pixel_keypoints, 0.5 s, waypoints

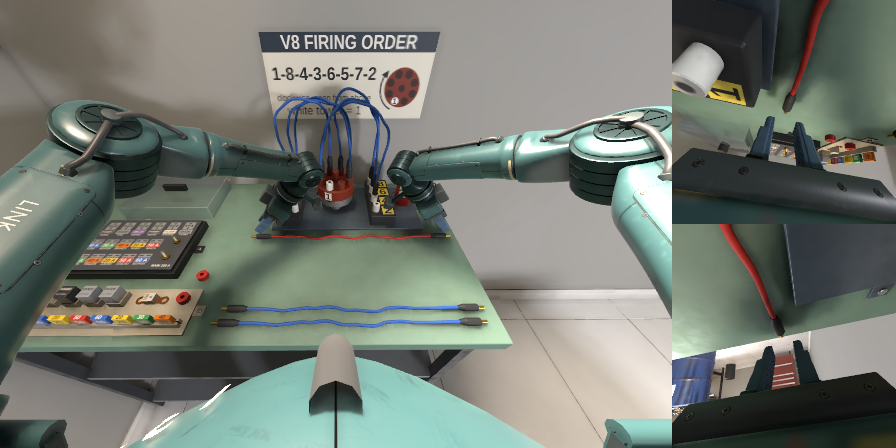R 284 -3 599, 64 57 52, 0 -67 74, 27. L -195 -1 594, -64 56 53, 0 69 -72, 27. Base. Head 0 43. Camera 459, 0 -73 -68

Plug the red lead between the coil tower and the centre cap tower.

R581475544602522543597504540 L449476547 B500500500
